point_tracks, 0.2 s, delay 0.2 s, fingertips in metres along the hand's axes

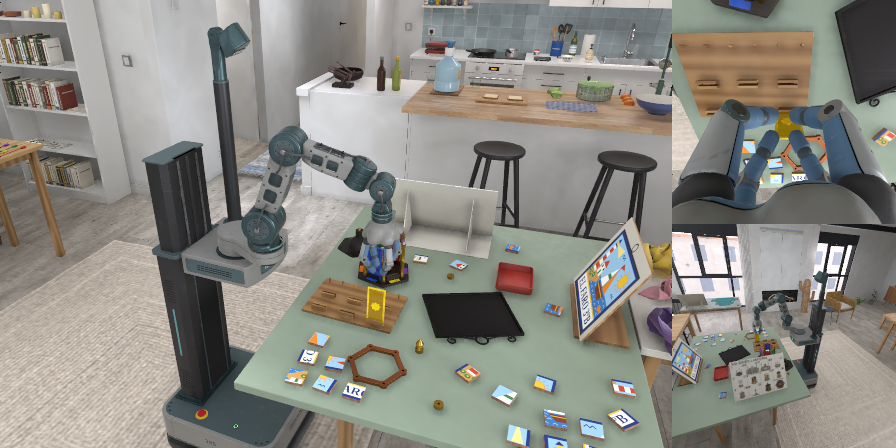R 133 128 1548, 1 89 46, 36 42 -83, 25, tips 0 -22 157, 22 0 157, 0 22 157, -22 0 157. Base. Camera 1801, 0 -89 -45
0: (380.2, 230.3, 1.493)
1: (375.7, 261.6, 1.567)
2: (382.1, 268.9, 1.529)
3 thumb: (0.000, -0.022, 0.157)
4 index: (0.022, 0.000, 0.157)
5 middle: (0.000, 0.022, 0.157)
6 ring: (-0.022, 0.000, 0.157)
base: (0.000, 0.000, 0.000)

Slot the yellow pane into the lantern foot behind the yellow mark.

0: (377.4, 243.8, 1.459)
1: (372.7, 275.2, 1.532)
2: (379.4, 283.0, 1.494)
3 thumb: (0.000, -0.022, 0.158)
6 ring: (-0.023, 0.000, 0.157)
